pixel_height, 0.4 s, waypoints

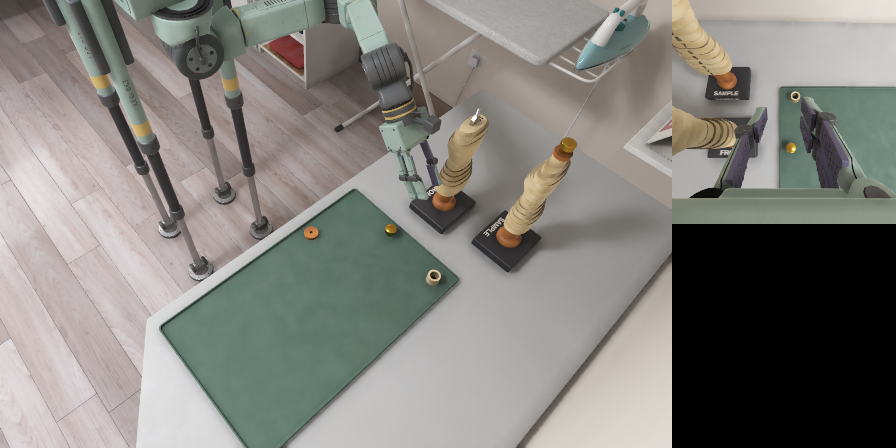R 208 721 589, 42 77 -48, -75 -2 -67, 43. Base. Camera 937, 3 83 56, 100 -4 0

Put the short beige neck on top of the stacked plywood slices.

R437256093500500498500 B500500500
